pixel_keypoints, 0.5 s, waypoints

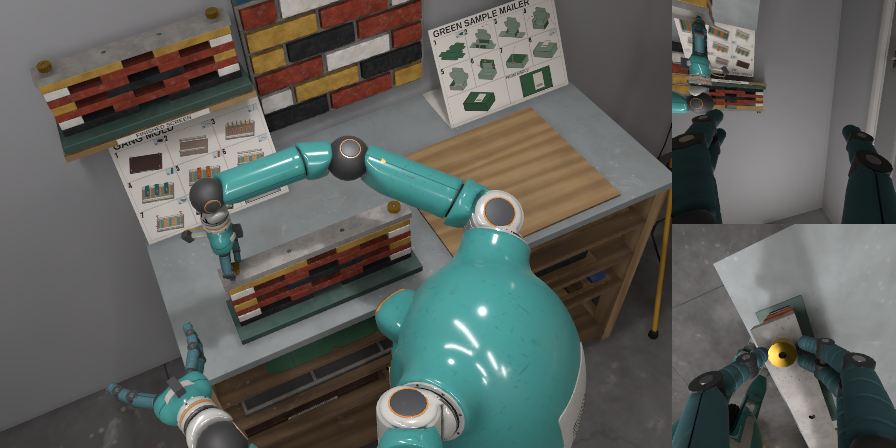R -235 95 1536, 9 65 76, -9 -75 65, 31, tips 0 -25 145, 12 23 146, -12 23 146. L -298 225 1114, -60 -37 71, -76 54 -36, 126, tips 0 75 145, 12 -74 147, -12 -74 147. Base. Camera 1421, -10 -65 -76

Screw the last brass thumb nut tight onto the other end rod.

R384512500408565507384559494t500500500i500502500m500502500 L351764500 B500500500
